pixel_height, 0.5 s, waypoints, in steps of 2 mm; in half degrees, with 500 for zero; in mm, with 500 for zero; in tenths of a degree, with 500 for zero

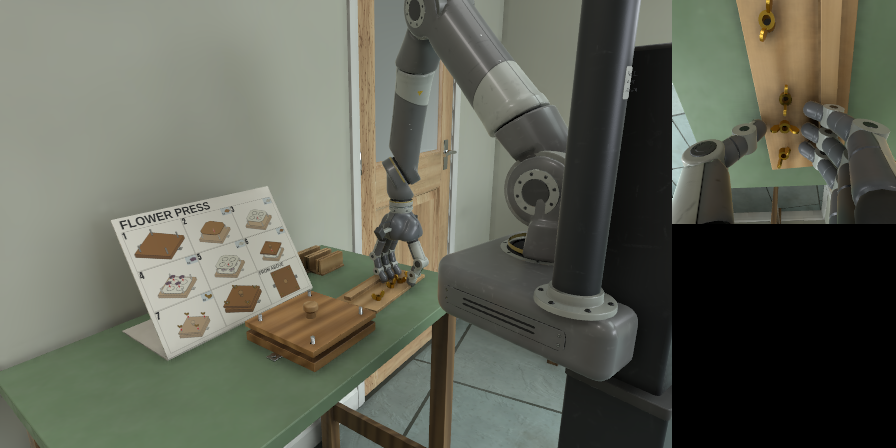R 157 447 1086, 0 100 0, -70 0 72, 45, tips 0 -35 176, 30 33 178, 0 33 178, -30 33 178. Base. Camera 1279, -1 27 96, 100 3 0

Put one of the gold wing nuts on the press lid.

R400273416500500500491t500505500i500495500m500495500r500496500 B500500500
